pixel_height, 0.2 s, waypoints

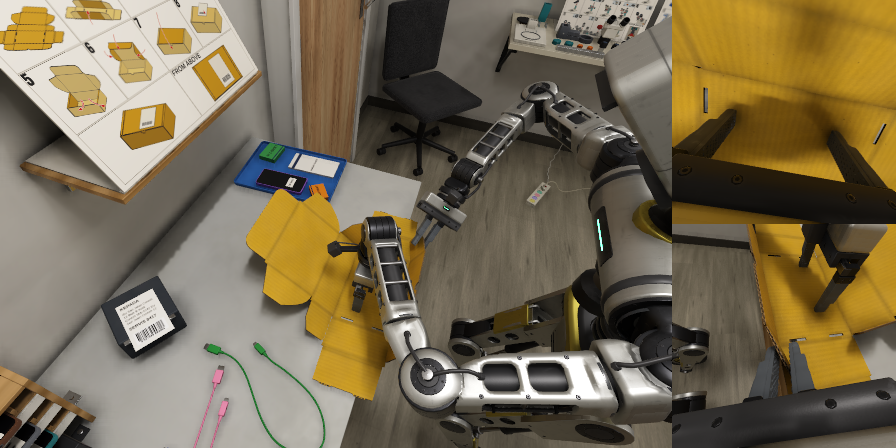R 246 720 571, -51 65 -56, -86 -37 35, 14. L 103 755 461, -4 100 1, 34 0 94, 110. Base. Camera 770, 3 75 66, 100 -5 0

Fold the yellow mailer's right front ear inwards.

R417242050495515494499 L363289000500500500501 B500500500
